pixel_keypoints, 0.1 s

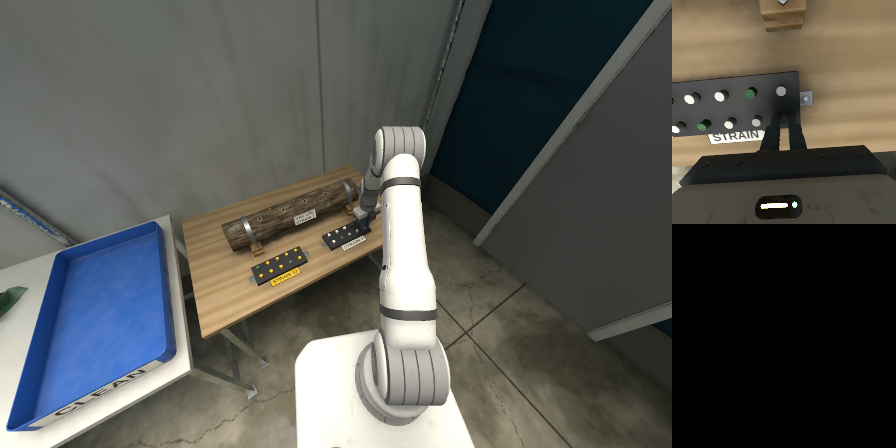R 129 9 1006, 0 66 75, 86 -38 33, 11. Camera 793, 0 -67 -75

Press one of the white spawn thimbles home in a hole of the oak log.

R530471494526500497529498492
